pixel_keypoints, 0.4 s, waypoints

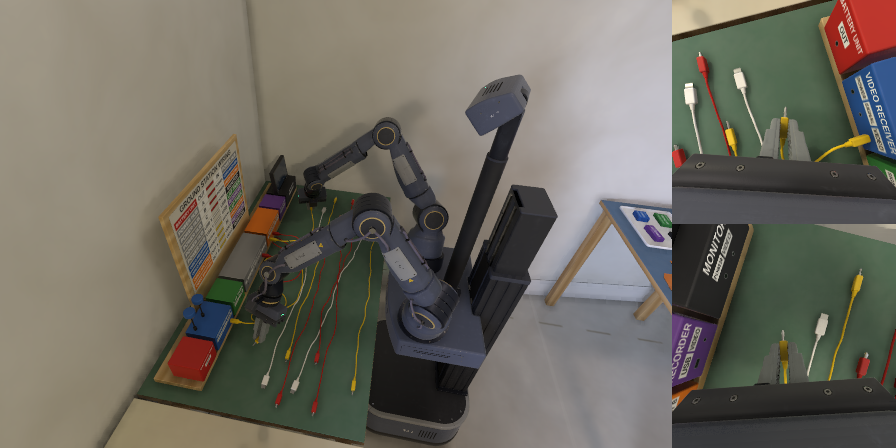R -107 -76 1519, -11 42 90, 98 -10 17, 10. L -223 327 1034, -26 92 31, -85 -37 38, 10. Base. Camera 988, 4 -76 -65

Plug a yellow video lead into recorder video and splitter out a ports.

R476449500470472497474471498 L441575566429619569433625570 B500500500
